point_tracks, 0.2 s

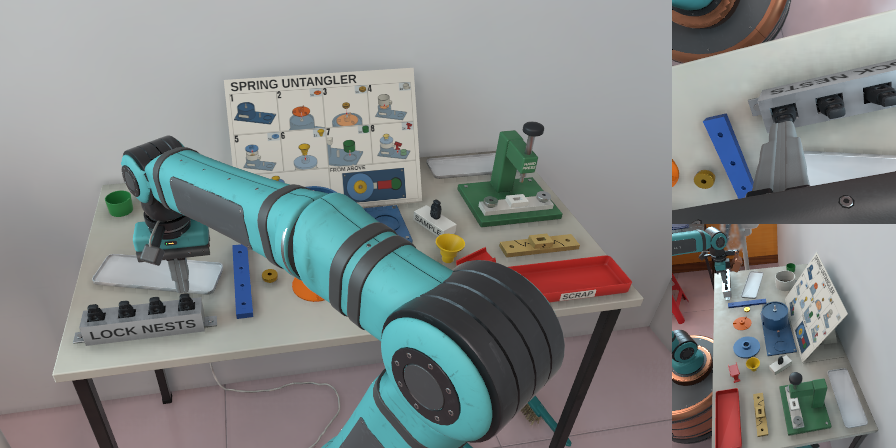R -258 100 986, 0 80 60, -99 10 -14, 0. Base. Camera 771, 0 -80 -60
0: (169.3, 225.8, 0.914)
1: (187.2, 282.1, 0.987)
2: (175.1, 283.4, 0.985)
base: (0.000, 0.000, 0.000)

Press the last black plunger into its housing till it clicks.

0: (168.7, 223.2, 0.911)
1: (186.7, 279.8, 0.984)
2: (174.5, 281.2, 0.982)
